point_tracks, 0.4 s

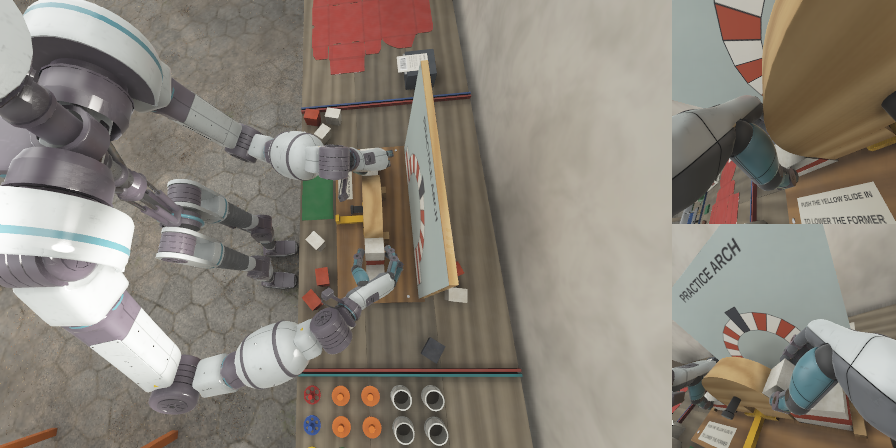R 112 85 870, 5 -69 73, 99 -5 -12, 56, tips 22 19 153, 30 95 155, 6 95 155. L 114 -199 1023, 1 -12 99, -97 25 4, 58, tips 21 -18 153, 30 -94 155, 6 -98 155. Base. Camera 1024, -11 -30 -95
0: (376.1, 288.0, 0.783)
1: (360.9, 253.2, 0.874)
2: (387.5, 252.3, 0.866)
3: (0.022, 0.019, 0.153)
4: (0.030, 0.095, 0.155)
5: (0.006, 0.095, 0.155)
10: (372.9, 161.0, 0.904)
11: (357.8, 166.9, 1.024)
12: (380.2, 161.0, 1.021)
13: (0.021, -0.018, 0.153)
14: (0.030, -0.094, 0.155)
15: (0.006, -0.098, 0.155)
base: (0.000, 0.000, 0.000)

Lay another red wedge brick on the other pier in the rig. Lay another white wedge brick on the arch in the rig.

0: (373.2, 296.6, 0.757)
1: (355.7, 259.2, 0.849)
2: (389.8, 258.9, 0.837)
3: (0.022, 0.011, 0.153)
4: (0.030, 0.106, 0.155)
5: (0.006, 0.105, 0.155)
10: (368.9, 156.6, 0.876)
11: (352.7, 161.9, 0.998)
12: (381.3, 157.1, 0.991)
13: (0.021, -0.010, 0.153)
14: (0.030, -0.105, 0.155)
15: (0.006, -0.106, 0.155)
